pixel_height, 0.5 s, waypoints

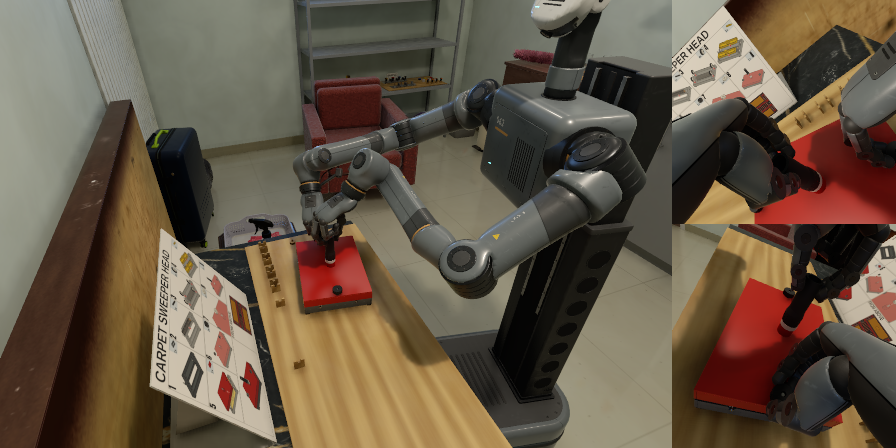R -52 671 932, 20 98 -2, -9 0 -100, 17, tips 17 27 123, 25 60 124, 6 61 124, -14 43 56. L -33 596 823, 0 100 0, 93 0 37, 16, tips 17 -31 123, 25 -64 125, 6 -64 124, -13 -40 64. Base. Camera 748, -2 56 83, 100 3 0

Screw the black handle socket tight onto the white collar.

R324236077500500500485t501510498i500497499m500494498r500500500 L329237152500629500484t504473489i499517495m500512495r500500495 B500500500
